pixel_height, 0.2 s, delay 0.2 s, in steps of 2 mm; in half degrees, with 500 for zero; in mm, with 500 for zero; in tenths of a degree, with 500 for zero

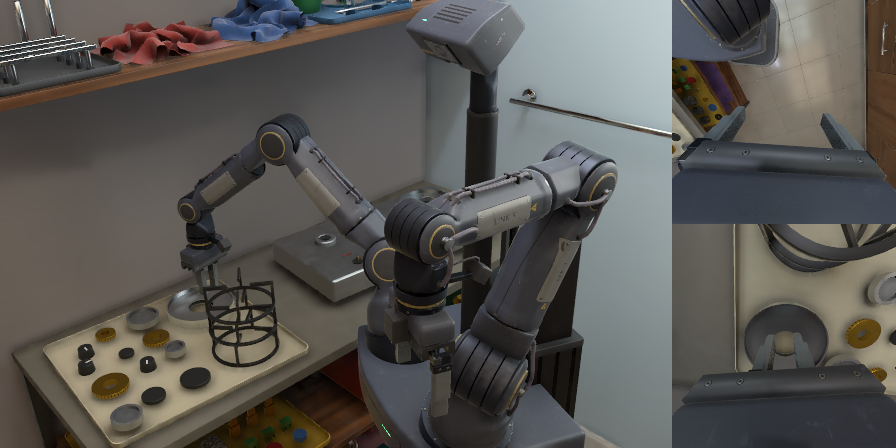R -362 895 1515, 0 100 0, -59 0 -81, 26. L 83 613 770, 0 100 0, 30 0 -95, 110. Base. Camera 1781, -2 44 90, 100 5 0

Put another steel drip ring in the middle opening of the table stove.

R180300436500490500500 L419378584 B500500500
